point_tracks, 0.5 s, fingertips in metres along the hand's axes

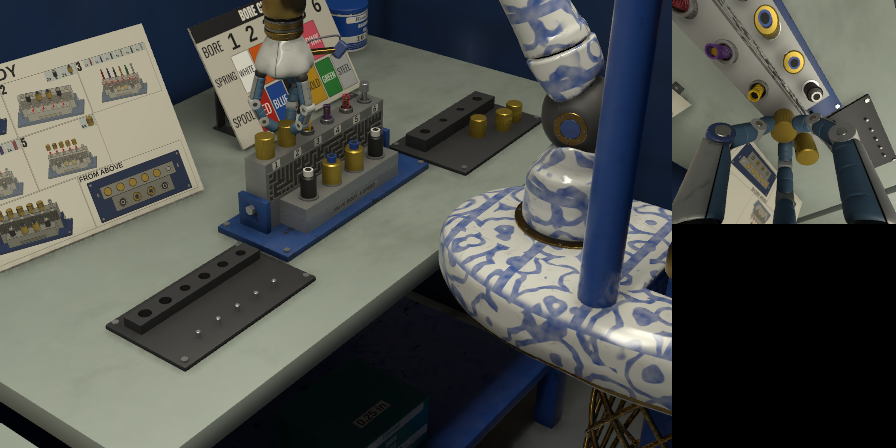R -79 -162 1756, 0 85 52, -27 50 -82, 24, tips 0 -20 146, 17 9 146, -17 11 145. Base. Camera 938, -1 -86 -52
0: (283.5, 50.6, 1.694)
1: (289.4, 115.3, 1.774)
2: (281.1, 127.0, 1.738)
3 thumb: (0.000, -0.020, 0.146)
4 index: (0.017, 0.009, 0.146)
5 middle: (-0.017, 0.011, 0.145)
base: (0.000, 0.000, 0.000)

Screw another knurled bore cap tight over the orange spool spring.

0: (282.5, 50.5, 1.693)
1: (293.4, 119.7, 1.759)
2: (275.5, 121.8, 1.753)
3 thumb: (0.000, -0.001, 0.135)
4 index: (-0.008, -0.003, 0.131)
5 middle: (0.006, -0.004, 0.130)
